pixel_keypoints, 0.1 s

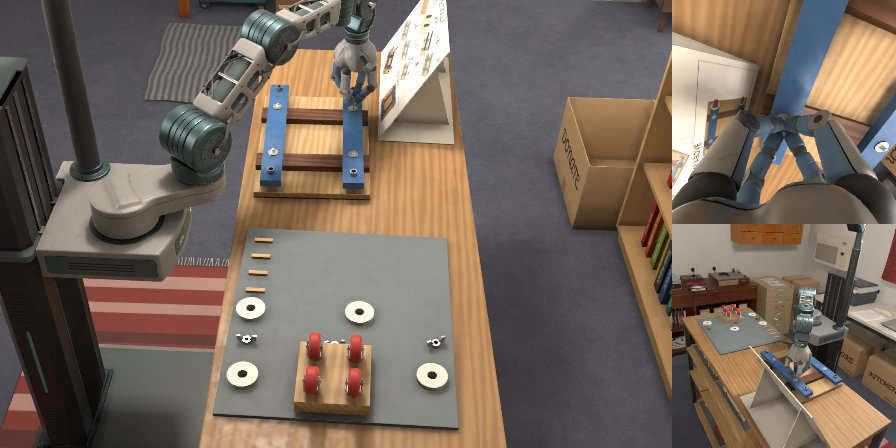R 44 -321 2184, -3 75 66, -88 -33 33, 8, tips 0 -13 157, 13 0 157, 0 14 157, -15 0 157. Base. Camera 1308, 2 -75 -67

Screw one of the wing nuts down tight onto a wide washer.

R519248502520313503513310502t500503498i495500497m499496498r505500497 B500500500
